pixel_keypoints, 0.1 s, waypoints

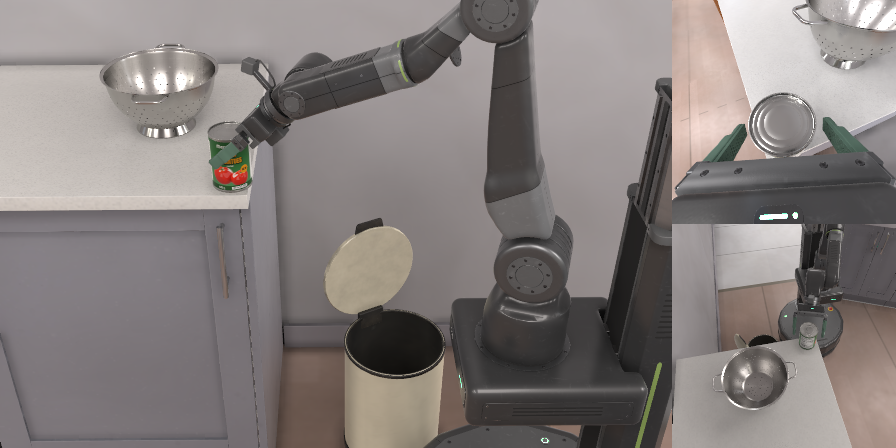R -193 -142 1565, -69 45 57, 32 -52 79, 110. Camera 1726, -1 -84 -55

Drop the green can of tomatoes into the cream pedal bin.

R431339506380406516400373496
